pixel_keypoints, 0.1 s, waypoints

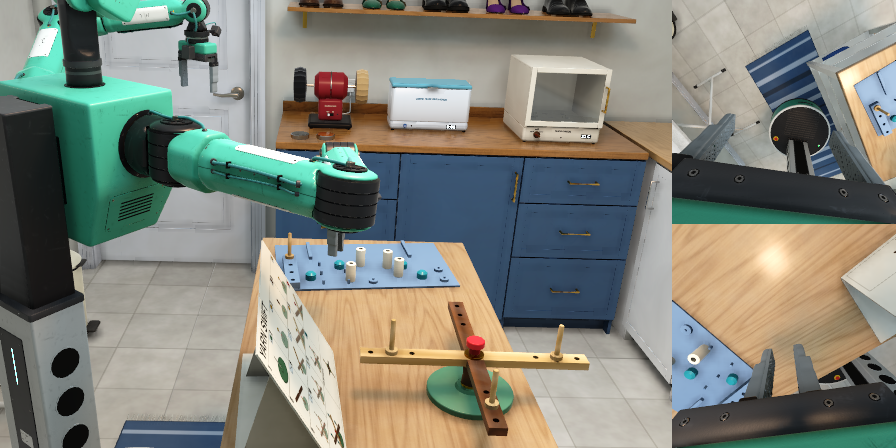R -1 54 1579, -4 93 36, -42 32 -85, 23. L -392 -397 2012, -4 93 37, 80 25 -55, 110. Base. Camera 818, 4 -93 -37

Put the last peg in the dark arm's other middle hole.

R483445559485512557477521558 L361228500379297500348287500 B500500500
